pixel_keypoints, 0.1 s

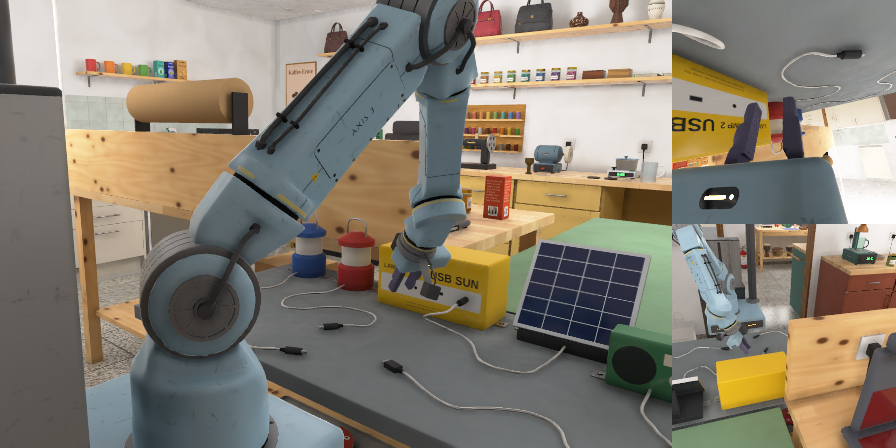R 113 113 962, -27 75 61, -87 7 -48, 27. Base. Camera 379, 2 -98 -18

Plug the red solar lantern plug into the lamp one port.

R579520507561587506541594495
